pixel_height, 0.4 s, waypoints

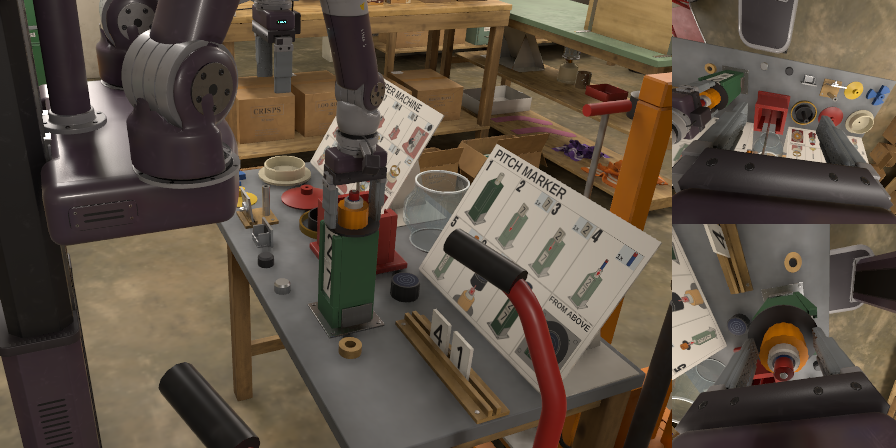R 48 534 1039, -1 100 -1, -91 -1 -41, 74. L -100 342 1196, 0 100 0, -38 0 92, 94. Base. Camera 743, 2 47 88, 100 -4 0

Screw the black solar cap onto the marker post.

R355190255500499500500 L272077401 B500500500
